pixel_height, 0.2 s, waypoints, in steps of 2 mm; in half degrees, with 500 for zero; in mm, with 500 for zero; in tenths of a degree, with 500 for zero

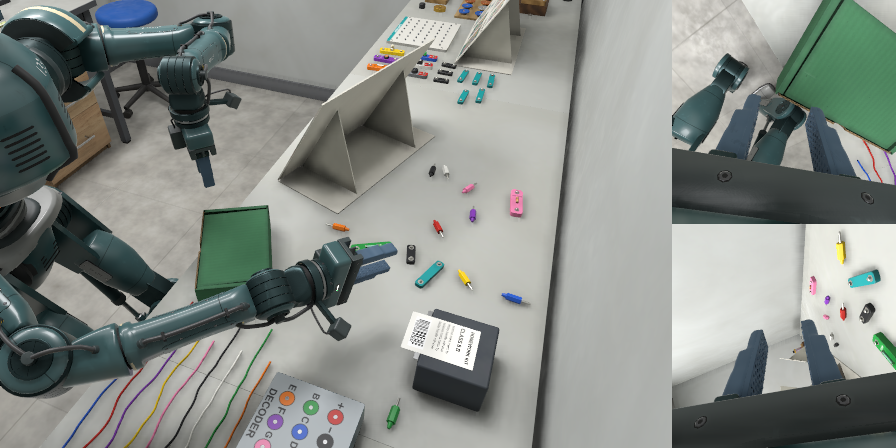R 81 602 566, 84 18 51, -21 98 2, 32. L -259 598 795, 2 100 0, 41 0 -91, 43. Base. Camera 1558, 0 68 73, 100 0 0

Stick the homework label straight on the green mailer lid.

R384258478 L205172480500500500500 B511525461
